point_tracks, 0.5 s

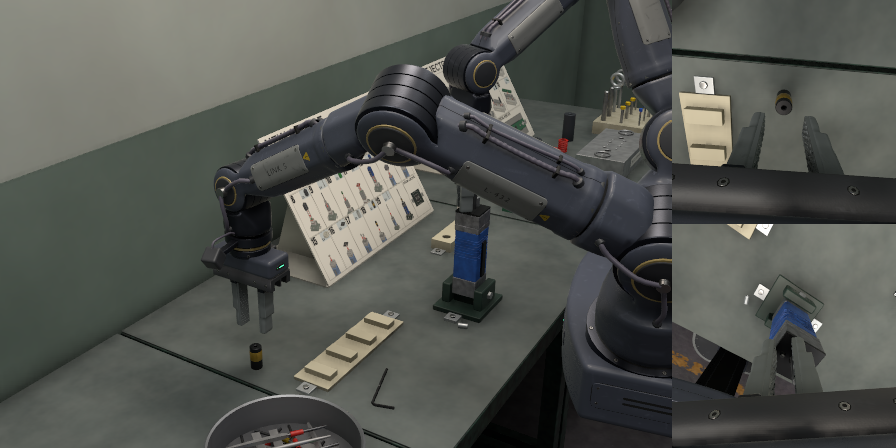R 214 -37 1349, 2 91 41, -7 -40 91, 14. L -125 147 1239, 2 91 41, -83 -21 51, 34. Base. Camera 721, -2 -91 -41
0: (466.9, 131.9, 1.301)
1: (465.8, 204.9, 1.334)
2: (461.4, 197.2, 1.365)
10: (248.7, 248.3, 1.190)
11: (239.6, 314.2, 1.253)
12: (267.3, 324.0, 1.225)
base: (0.000, 0.000, 0.000)

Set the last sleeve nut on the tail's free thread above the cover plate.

0: (468.5, 132.5, 1.297)
1: (472.0, 205.0, 1.333)
2: (457.7, 198.8, 1.359)
10: (248.7, 248.2, 1.190)
11: (239.6, 314.1, 1.253)
12: (267.5, 323.9, 1.225)
